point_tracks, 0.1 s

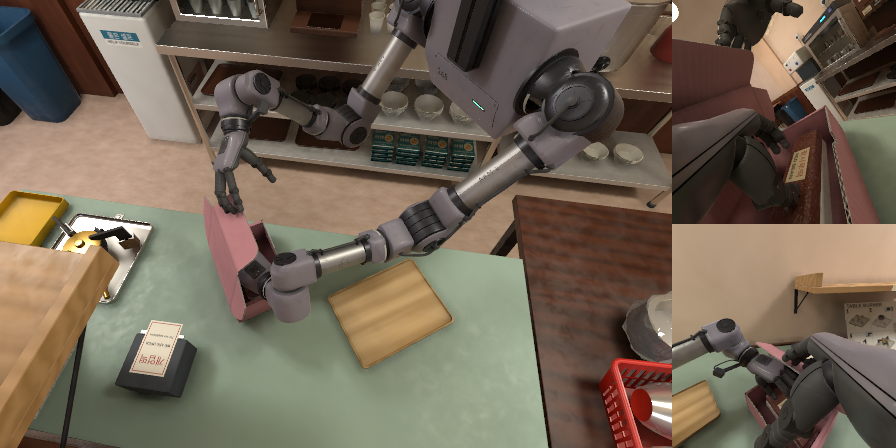R -185 -71 818, 45 79 41, -56 61 -56, 96, tips 15 -12 123, 26 104 125, 5 109 124, -17 112 120, -40 102 103. L -209 110 901, -32 24 91, 64 77 2, 50, tips 12 -17 124, 24 -82 126, 5 -83 125, -14 -83 122, -35 -79 110. Base. Camera 885, 0 -56 -83
0: (222.9, 145.1, 0.769)
1: (270.4, 177.8, 0.850)
2: (235.3, 206.6, 0.786)
3: (0.015, -0.012, 0.123)
4: (0.026, 0.104, 0.125)
5: (0.005, 0.109, 0.124)
6: (-0.017, 0.112, 0.120)
7: (-0.040, 0.102, 0.103)
10: (257.6, 259.5, 0.791)
11: (260.5, 277.5, 0.901)
12: (242.5, 256.1, 0.900)
13: (0.012, -0.017, 0.124)
14: (0.024, -0.082, 0.126)
15: (0.005, -0.083, 0.125)
16: (-0.014, -0.083, 0.122)
17: (-0.035, -0.079, 0.110)
base: (0.000, 0.000, 0.000)

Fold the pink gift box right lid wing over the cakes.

0: (227.0, 153.3, 0.789)
1: (273.5, 183.7, 0.871)
2: (240.0, 212.8, 0.807)
3: (0.015, -0.011, 0.123)
4: (0.026, 0.104, 0.124)
5: (0.005, 0.104, 0.126)
6: (-0.016, 0.105, 0.122)
10: (257.6, 261.2, 0.794)
11: (262.6, 280.7, 0.906)
12: (240.3, 254.6, 0.903)
13: (0.016, -0.001, 0.124)
15: (0.005, -0.082, 0.125)
17: (-0.036, -0.085, 0.109)
